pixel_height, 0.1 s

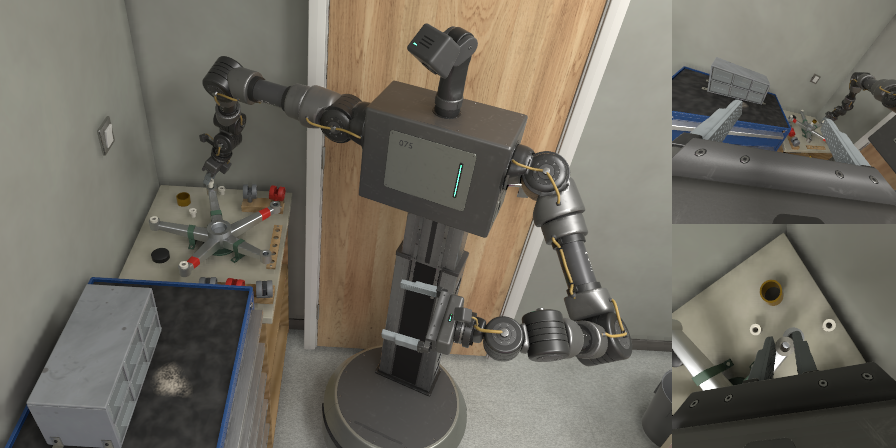R -395 1227 1679, -41 90 17, 38 0 93, 25. L 162 878 782, -92 7 38, 36 -23 90, 110. Base. Camera 1360, 3 64 76, 100 -4 0

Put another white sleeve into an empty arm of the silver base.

R208177130500500500476 L396308482
